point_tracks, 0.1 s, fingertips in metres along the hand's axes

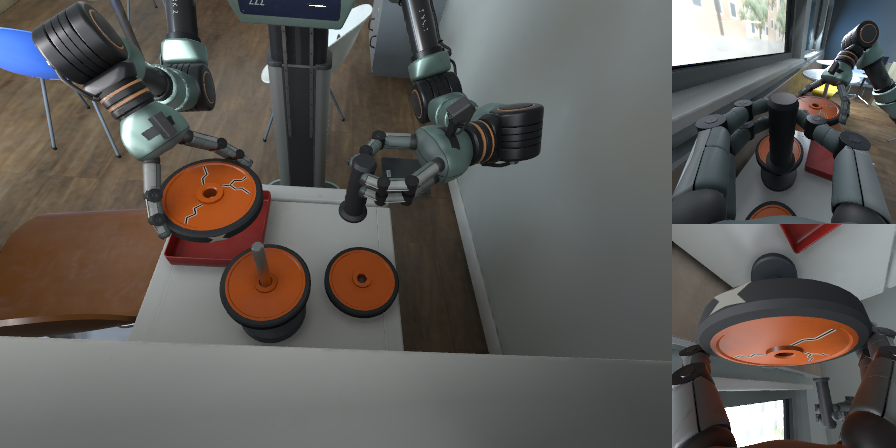R -204 -46 515, 45 74 51, 52 -68 52, 126, tips 0 -85 139, 12 84 140, -12 86 140. L 38 -68 427, -94 28 -18, -33 -79 52, 25, tips 0 20 144, 12 -22 146, -12 -22 146. Base. Camera 677, 7 -57 -82
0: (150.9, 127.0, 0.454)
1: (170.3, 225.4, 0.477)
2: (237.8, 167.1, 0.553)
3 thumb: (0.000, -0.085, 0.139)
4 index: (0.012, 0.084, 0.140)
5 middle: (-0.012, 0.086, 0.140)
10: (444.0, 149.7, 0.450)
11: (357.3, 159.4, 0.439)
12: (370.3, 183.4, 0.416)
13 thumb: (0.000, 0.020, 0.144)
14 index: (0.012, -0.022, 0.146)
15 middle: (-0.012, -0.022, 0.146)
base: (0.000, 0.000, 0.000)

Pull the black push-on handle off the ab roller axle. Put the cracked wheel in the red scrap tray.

0: (162.2, 137.1, 0.510)
1: (174.5, 225.1, 0.533)
2: (239.3, 174.4, 0.606)
3 thumb: (0.000, -0.048, 0.150)
4 index: (0.012, 0.056, 0.150)
5 middle: (-0.012, 0.051, 0.151)
10: (444.3, 149.3, 0.450)
11: (359.7, 162.7, 0.435)
12: (368.5, 178.8, 0.420)
13 thumb: (0.000, -0.010, 0.129)
14 index: (0.012, 0.007, 0.134)
15 middle: (-0.012, 0.007, 0.133)
